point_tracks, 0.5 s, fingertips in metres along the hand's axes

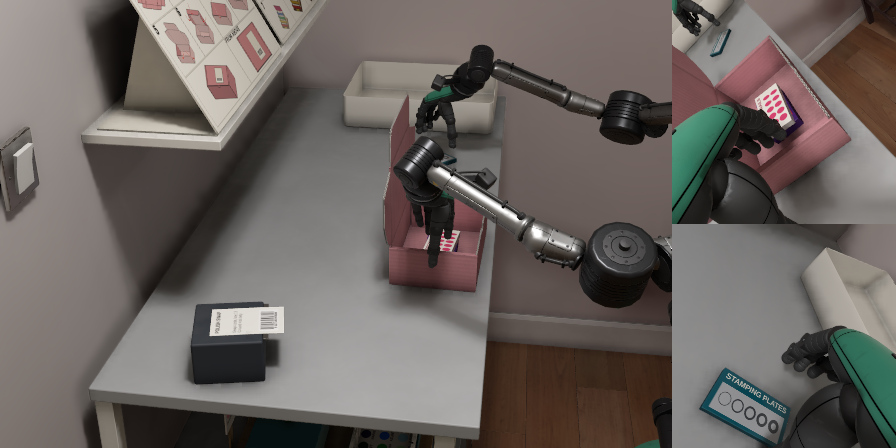R 227 -201 2213, -1 88 48, -60 -38 70, 88, tips 15 -5 124, 21 98 125, 4 98 125, -12 99 121, -27 99 105. L 174 36 1661, 2 89 45, -29 44 -85, 88, tips 15 5 124, 21 -98 125, 4 -98 125, -12 -99 122, -27 -95 107. Base. Camera 1706, -2 -89 -45
0: (438.5, 83.8, 2.155)
1: (451.9, 141.9, 2.175)
2: (419.6, 126.5, 2.250)
3 thumb: (0.015, -0.005, 0.124)
4 index: (0.021, 0.098, 0.125)
5 middle: (0.004, 0.098, 0.125)
6 ring: (-0.012, 0.099, 0.121)
7 little: (-0.027, 0.099, 0.105)
10: (439.6, 179.6, 1.607)
11: (431.4, 259.2, 1.615)
12: (443.9, 230.1, 1.707)
13 thumb: (0.015, 0.005, 0.124)
14 index: (0.021, -0.098, 0.125)
15 middle: (0.004, -0.098, 0.125)
16 ring: (-0.012, -0.099, 0.122)
17 little: (-0.027, -0.095, 0.107)
base: (0.000, 0.000, 0.000)

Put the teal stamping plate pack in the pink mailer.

0: (437.9, 88.2, 2.162)
1: (448.8, 145.4, 2.185)
2: (420.2, 131.6, 2.252)
3 thumb: (0.015, 0.002, 0.124)
4 index: (0.021, 0.093, 0.125)
5 middle: (0.004, 0.092, 0.125)
6 ring: (-0.012, 0.093, 0.121)
7 little: (-0.027, 0.095, 0.107)
10: (440.1, 179.6, 1.607)
11: (431.9, 259.3, 1.615)
12: (444.4, 230.1, 1.707)
14 index: (0.021, -0.097, 0.125)
17 little: (-0.028, -0.099, 0.105)
